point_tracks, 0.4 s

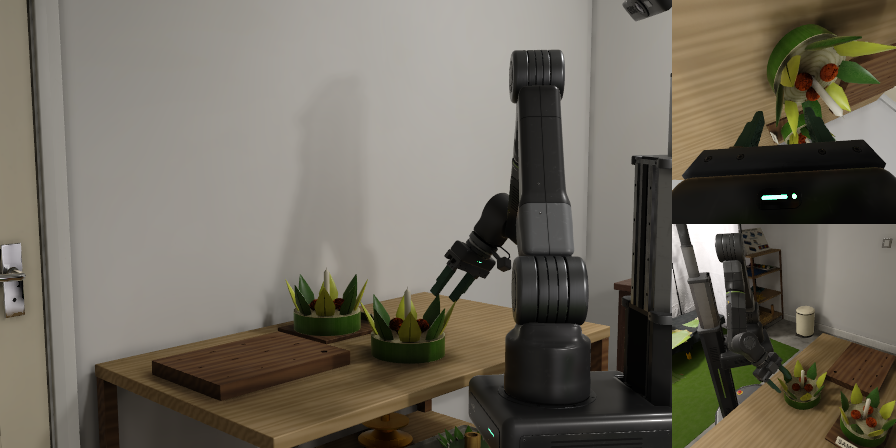R 248 156 1981, -55 80 26, -70 -26 -67, 58. Base. Camera 533, -1 -99 -13
0: (476.0, 250.2, 1.949)
1: (455.2, 295.5, 2.007)
2: (434.0, 288.3, 1.955)
base: (0.000, 0.000, 0.000)

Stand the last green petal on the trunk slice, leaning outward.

0: (496.8, 220.5, 1.876)
1: (478.2, 265.8, 1.950)
2: (451.0, 259.0, 1.894)
